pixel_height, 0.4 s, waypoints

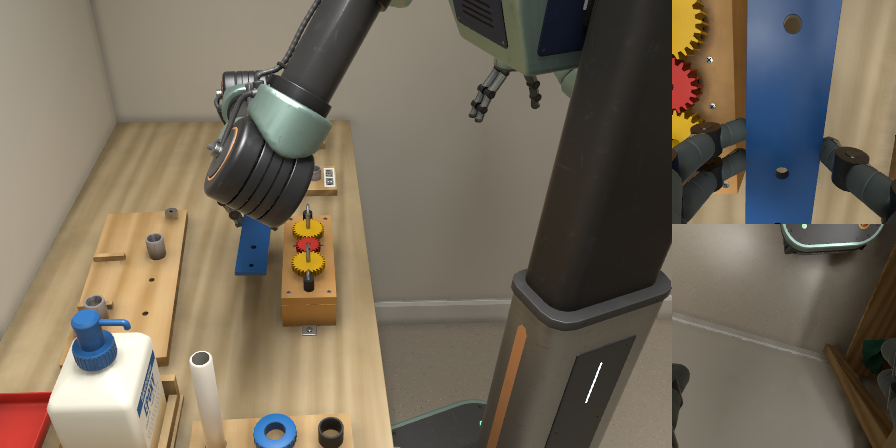R 367 564 1193, 0 100 0, -93 0 -38, 126, tips 0 -75 146, 12 74 147, -12 74 147. L -132 633 878, 0 100 -3, -100 0 -4, 44, tips 0 30 145, 12 -30 146, -12 -31 146. Base. Camera 751, 1 59 81, 100 -1 0

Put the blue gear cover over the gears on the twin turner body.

R506107188i500500500m500500500 L284206143501500500486t500473490i500522494m500522494 B500500500
